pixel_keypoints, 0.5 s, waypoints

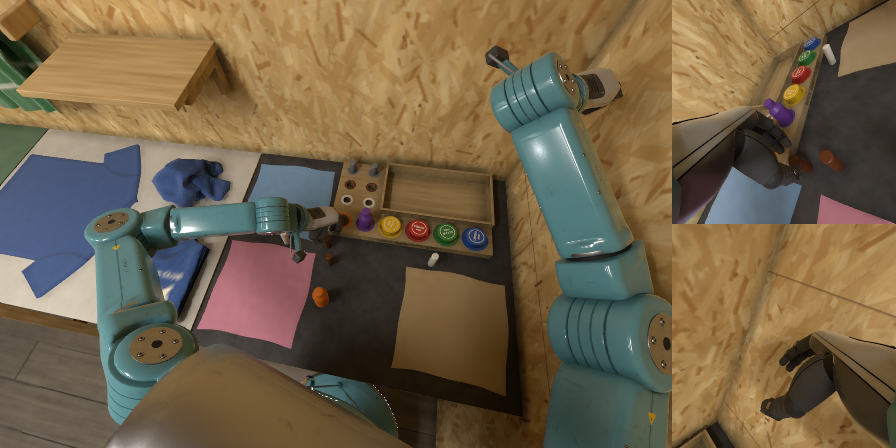R 375 -186 505, 31 4 95, 91 -32 -28, 58, tips 15 10 124, 21 83 126, 4 83 126. L -23 30 796, 6 48 88, -80 55 -25, 31, tips 15 -24 124, 21 -70 125, 4 -70 125. Base. Camera 781, -6 -47 -88

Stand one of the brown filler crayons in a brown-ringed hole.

R759278500696347501751316499t500500500i500500500 L487487524482529521500511522t500501500i500500500m500500500 B500500500
